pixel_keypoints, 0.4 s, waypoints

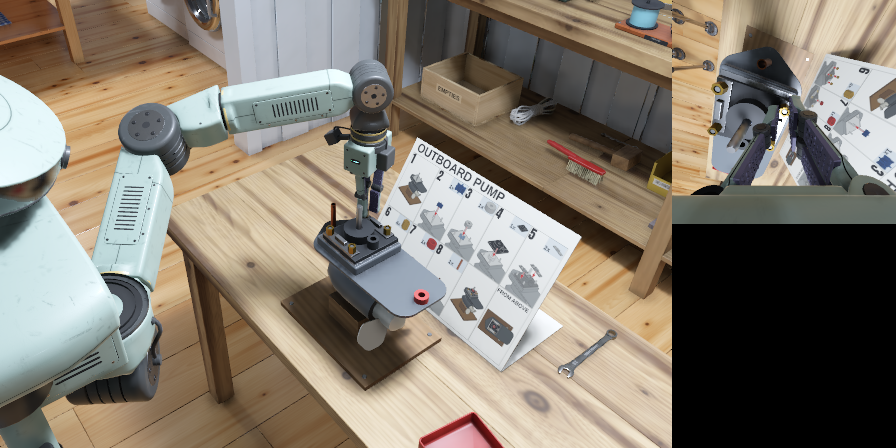R 56 -36 1227, -1 78 63, 53 -53 66, 12. Base. Camera 1008, 0 -78 -63

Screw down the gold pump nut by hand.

R531390501521470510536469493 B500500500
